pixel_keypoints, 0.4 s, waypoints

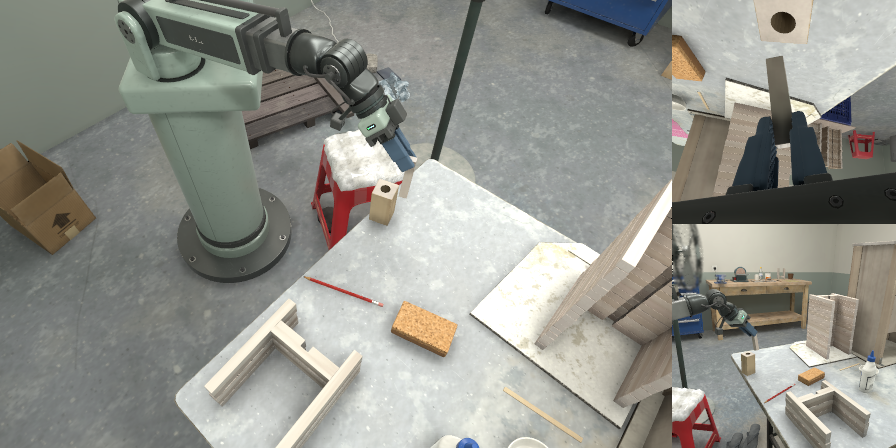R 138 -124 844, 57 73 38, 29 -61 73, 17. Camera 796, 0 -58 -81

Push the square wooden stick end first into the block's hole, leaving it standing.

R512329495546404513550394494
